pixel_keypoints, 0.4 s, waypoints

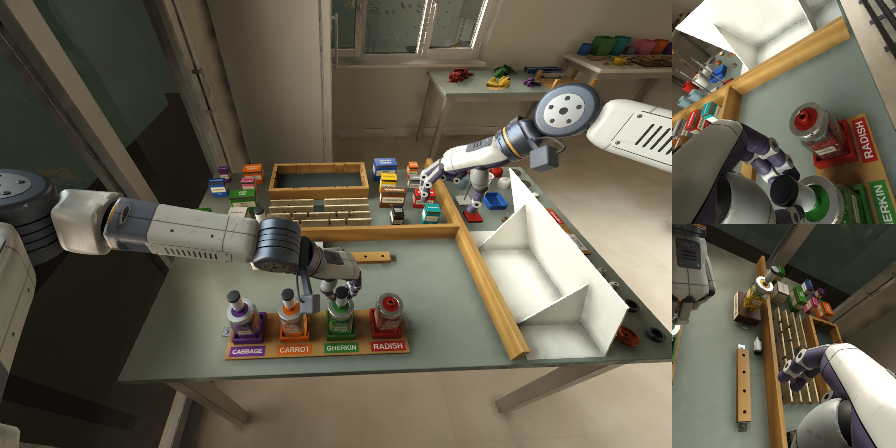R 227 -48 541, 0 70 72, -89 -33 32, 74, tips 15 2 124, 24 92 125, 6 92 125, -10 40 66, -22 39 59. L 11 150 582, 0 69 72, -93 27 -26, 16, tips 14 -30 124, 24 -62 126, 6 -59 125, -10 -43 56, -22 -42 50. Base. Camera 698, 0 -70 -72

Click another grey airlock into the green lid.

R632383500637475498587452501t500500500i500501500m500501500r500500500l500500500 L505554502494608498515597504t500508500i500491500m500490500r500501502l501501501 B500500500
